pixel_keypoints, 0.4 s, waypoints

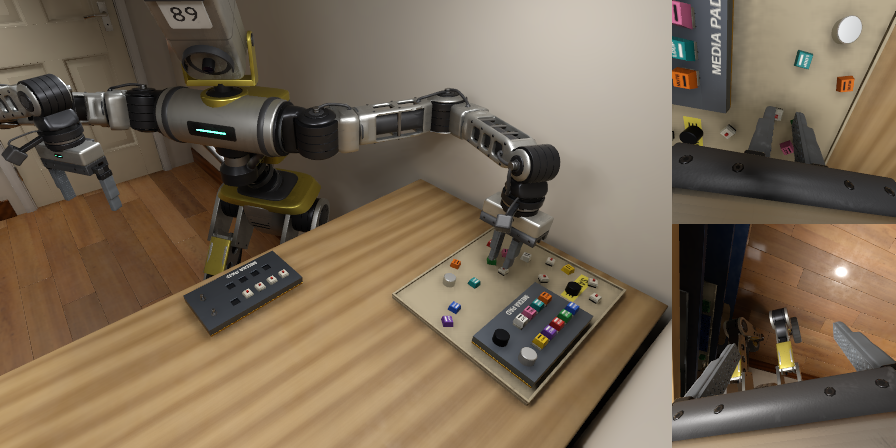R -496 -52 787, 0 80 60, -95 -19 26, 110. L 328 67 769, -1 80 60, -61 -47 63, 21. Base. Camera 563, 0 -80 -59

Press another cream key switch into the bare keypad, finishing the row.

R232379500 L684480506658546505676562505 B500500500
